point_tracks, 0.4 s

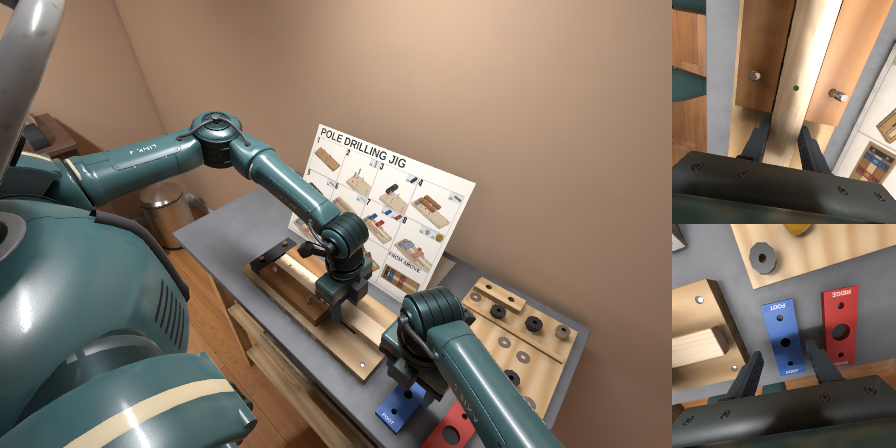R 125 270 543, 2 75 66, 70 46 -54, 59. L 18 174 664, 1 75 66, 69 -49 54, 39. Base. Camera 618, -2 -75 -66
0: (419.6, 347.9, 0.463)
1: (390.1, 366.4, 0.564)
2: (429.0, 400.9, 0.521)
10: (343.7, 269.5, 0.585)
11: (352.8, 298.7, 0.680)
12: (333.7, 316.5, 0.648)
base: (0.000, 0.000, 0.000)

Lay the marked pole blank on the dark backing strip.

10: (343.2, 268.7, 0.585)
11: (350.4, 299.8, 0.677)
12: (335.2, 314.0, 0.651)
